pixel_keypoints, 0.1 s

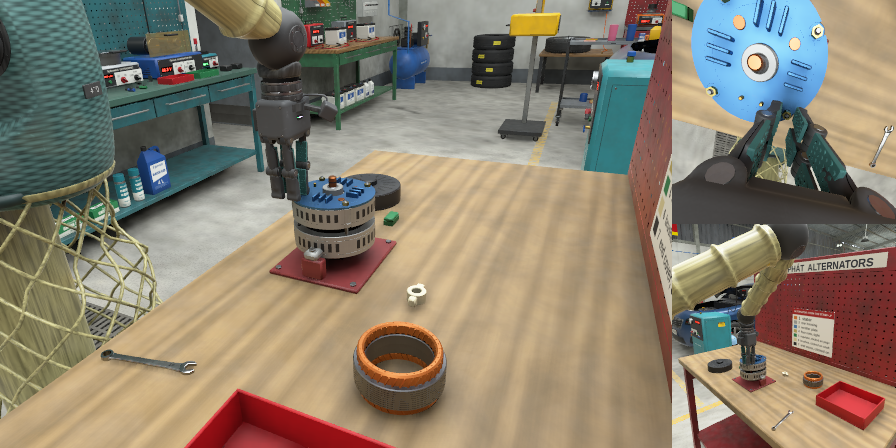R -77 -63 788, 4 91 42, -42 39 -82, 17. Camera 424, -4 -90 -42

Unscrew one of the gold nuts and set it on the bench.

R449335506464437499446446510
